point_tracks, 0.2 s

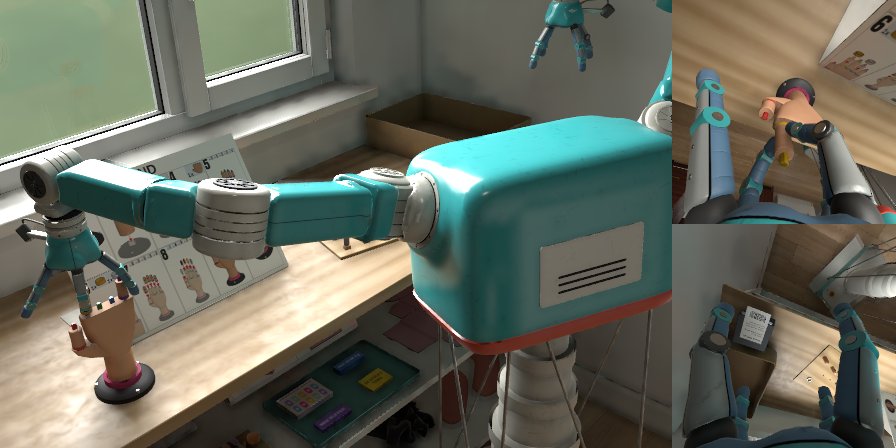R 498 -365 1660, 6 89 46, -93 21 -28, 126, tips 0 -73 123, 72 0 123, 0 72 123, -72 0 123. L -390 119 1164, 5 88 47, -37 -42 83, 11, tips 0 11 122, 85 0 118, 0 -13 121, -75 0 122. Base. Camera 797, -7 -89 -46
0: (564.6, 2.2, 1.605)
1: (588.3, 52.7, 1.681)
2: (532.1, 62.7, 1.639)
3: (0.000, -0.073, 0.123)
4: (0.072, 0.000, 0.123)
5: (0.000, 0.072, 0.123)
6: (-0.072, 0.000, 0.123)
10: (67.1, 232.0, 1.108)
11: (82.6, 295.0, 1.177)
12: (84.4, 305.2, 1.151)
13: (0.000, 0.011, 0.122)
14: (0.085, 0.000, 0.118)
15: (0.000, -0.013, 0.121)
16: (-0.075, 0.000, 0.122)
base: (0.000, 0.000, 0.000)

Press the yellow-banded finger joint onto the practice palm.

0: (564.2, 2.1, 1.605)
1: (587.9, 52.6, 1.681)
2: (531.7, 62.7, 1.639)
10: (67.8, 237.9, 1.112)
11: (83.8, 302.2, 1.176)
12: (85.0, 308.7, 1.160)
13: (0.000, -0.006, 0.111)
15: (0.000, 0.011, 0.106)
16: (-0.076, 0.000, 0.122)
